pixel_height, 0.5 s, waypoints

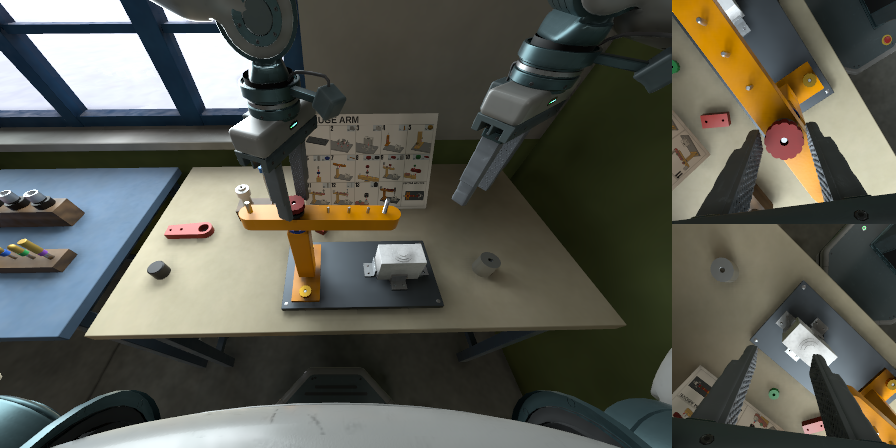R 240 261 298, 0 100 0, -82 0 -57, 57. L -77 291 293, 0 100 1, -42 0 -91, 47. Base. Head 0 50. Camera 565, 0 77 64, 100 0 0

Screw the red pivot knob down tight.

R473188304 L293202274500526500492 B500500500 E500500
